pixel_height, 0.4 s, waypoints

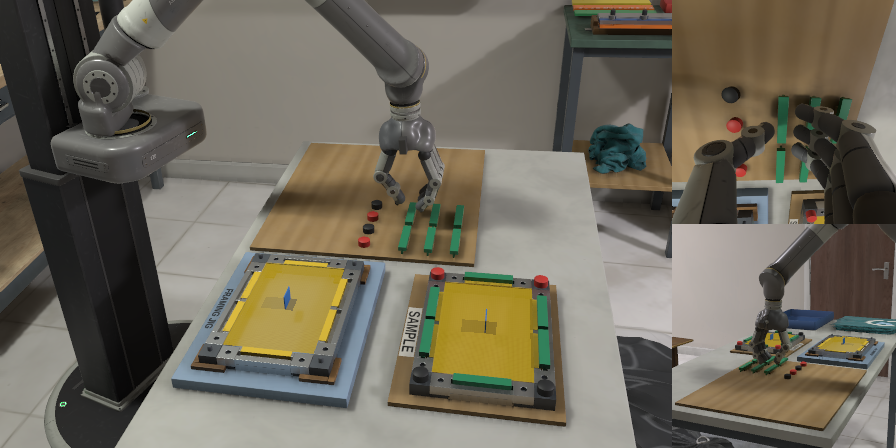R 120 716 1339, 6 100 -2, 97 -6 -21, 25, tips 0 -25 176, 30 23 178, 0 23 178, -30 23 178. Camera 782, -3 50 86, 100 5 0

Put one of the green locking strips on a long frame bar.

R410203045501500500501t500500500i500500500m500501500r500499500
